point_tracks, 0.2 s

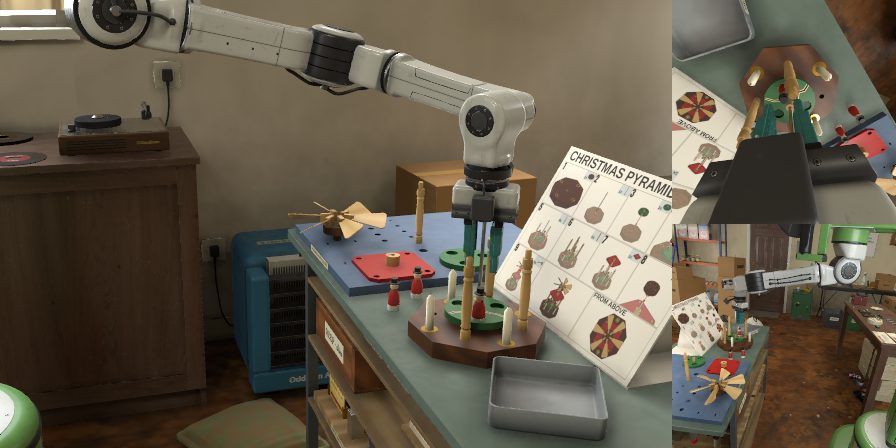R 225 58 1240, -1 95 30, -96 -9 28, 26. Base. Camera 571, 1 -95 -30
0: (485.8, 185.4, 1.204)
1: (496.2, 262.2, 1.234)
2: (466.0, 259.0, 1.247)
base: (0.000, 0.000, 0.000)

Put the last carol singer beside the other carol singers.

0: (485.5, 192.1, 1.207)
1: (495.9, 268.5, 1.237)
2: (465.7, 265.3, 1.250)
